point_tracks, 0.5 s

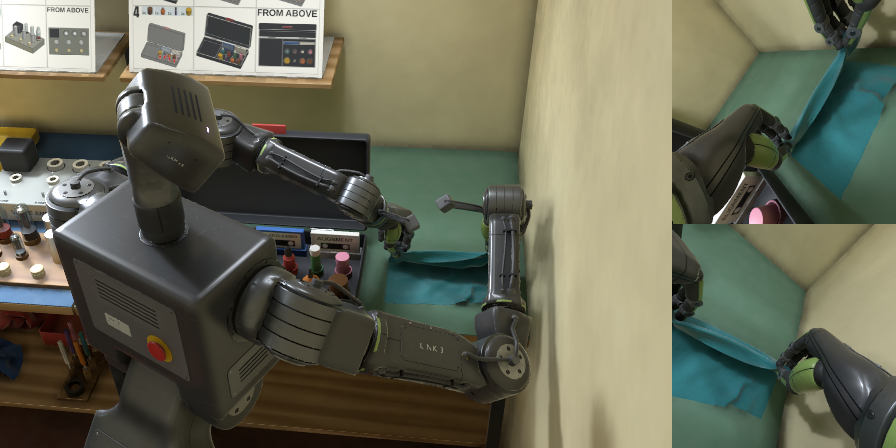R 300 50 1574, 4 77 64, 22 -63 74, 0, tips 16 46 121, 20 57 125, 4 54 124, -13 52 122, -28 54 109. L 122 56 1630, 4 78 63, -59 52 -61, 0, tips 17 -44 122, 22 -58 125, 4 -53 124, -12 -53 122, -28 -54 109. Base. Camera 1953, -4 -77 -63
0: (495.5, 199.7, 1.497)
1: (489.9, 252.1, 1.566)
2: (490.8, 245.4, 1.581)
3: (0.016, 0.046, 0.121)
4: (0.020, 0.057, 0.125)
5: (0.004, 0.054, 0.124)
6: (-0.013, 0.052, 0.122)
7: (-0.028, 0.054, 0.109)
10: (396.4, 203.5, 1.555)
11: (393.1, 253.9, 1.624)
12: (398.6, 248.5, 1.636)
13: (0.017, -0.044, 0.122)
14: (0.022, -0.058, 0.125)
15: (0.004, -0.053, 0.124)
16: (-0.012, -0.053, 0.122)
17: (-0.028, -0.054, 0.109)
base: (0.000, 0.000, 0.000)

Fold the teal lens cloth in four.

0: (494.9, 217.2, 1.490)
1: (489.3, 269.1, 1.559)
2: (490.2, 262.1, 1.574)
3: (0.017, 0.056, 0.116)
4: (0.020, 0.047, 0.121)
5: (0.004, 0.053, 0.123)
7: (-0.027, 0.054, 0.109)
10: (395.7, 213.3, 1.547)
11: (392.4, 263.5, 1.616)
12: (397.9, 258.0, 1.628)
13: (0.017, -0.057, 0.116)
14: (0.021, -0.048, 0.121)
15: (0.004, -0.051, 0.123)
17: (-0.028, -0.055, 0.109)
